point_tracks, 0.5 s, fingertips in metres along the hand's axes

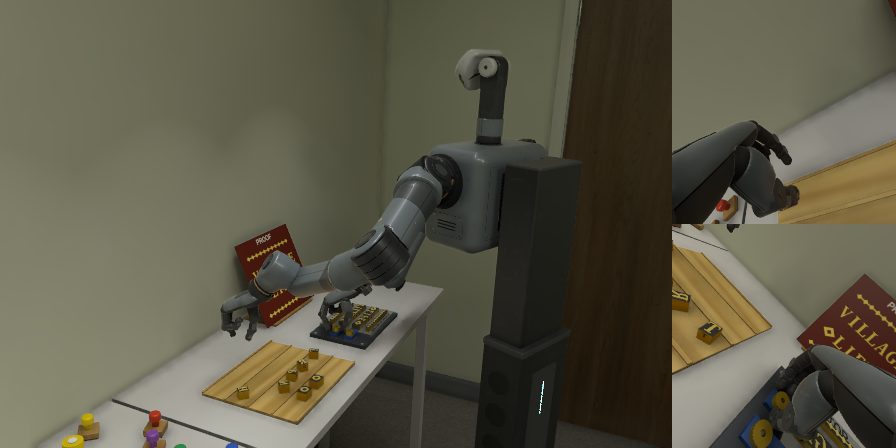R 0 301 1802, -3 96 28, -97 -9 22, 26, tips 16 25 123, 25 68 125, 6 68 124, -13 40 63. L -242 276 1530, -5 96 28, 97 11 -19, 16, tips 16 -24 123, 25 -68 125, 6 -44 75, -13 -40 66. Base. Camera 1613, 2 -96 -27
0: (336.2, 286.9, 1.768)
1: (342.7, 325.6, 1.797)
2: (327.5, 323.6, 1.807)
3 thumb: (0.016, 0.025, 0.123)
4 index: (0.025, 0.068, 0.125)
5 middle: (0.006, 0.068, 0.124)
6 ring: (-0.013, 0.040, 0.063)
10: (239.0, 288.5, 1.496)
11: (245.4, 333.8, 1.526)
12: (232.0, 331.7, 1.533)
13 thumb: (0.016, -0.024, 0.123)
14 index: (0.025, -0.068, 0.125)
15 middle: (0.006, -0.044, 0.075)
16 ring: (-0.013, -0.040, 0.066)
base: (0.000, 0.000, 0.000)

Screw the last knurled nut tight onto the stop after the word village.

0: (336.2, 286.3, 1.772)
1: (340.4, 322.1, 1.819)
2: (330.1, 326.9, 1.784)
4 index: (0.025, 0.069, 0.125)
5 middle: (0.006, 0.069, 0.124)
6 ring: (-0.013, 0.040, 0.067)
10: (239.1, 288.3, 1.496)
11: (245.6, 333.6, 1.526)
12: (232.1, 331.5, 1.533)
14 index: (0.025, -0.069, 0.125)
15 middle: (0.006, -0.044, 0.074)
